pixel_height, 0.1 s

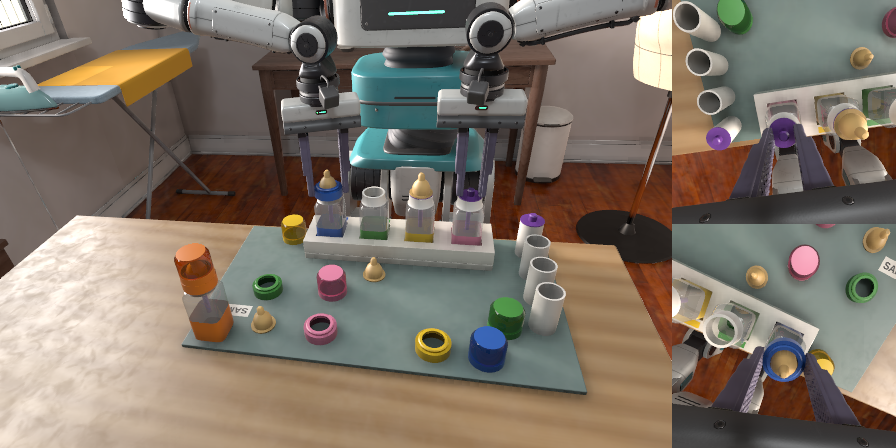R -45 413 742, 0 100 0, -100 0 -9, 51. L 205 405 691, 0 100 0, -98 0 20, 26. Base. Camera 558, -4 56 83, 100 7 0

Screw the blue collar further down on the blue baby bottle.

R327186144500553500490 L470186154500500500502 B500500500
